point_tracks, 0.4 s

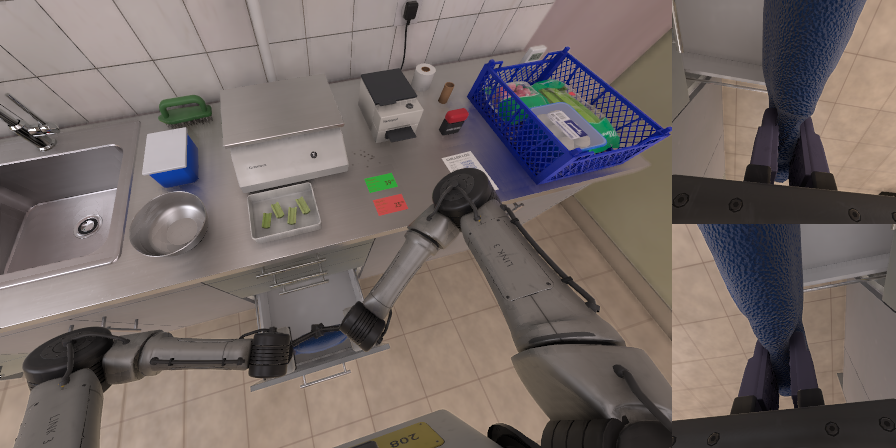R 55 286 629, 0 44 90, -25 -87 42, 13. L -130 332 606, 0 44 90, 26 87 -42, 12. Base. Head -15 64. Camera 1445, 0 -44 -90
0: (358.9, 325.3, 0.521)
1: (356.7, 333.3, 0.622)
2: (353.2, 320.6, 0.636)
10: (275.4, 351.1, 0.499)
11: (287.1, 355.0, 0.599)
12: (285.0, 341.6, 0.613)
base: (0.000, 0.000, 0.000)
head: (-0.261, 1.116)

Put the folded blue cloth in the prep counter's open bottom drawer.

0: (356.7, 333.9, 0.599)
1: (354.8, 338.6, 0.701)
2: (352.2, 329.4, 0.713)
10: (284.1, 356.7, 0.576)
11: (293.1, 358.1, 0.678)
12: (291.4, 348.4, 0.689)
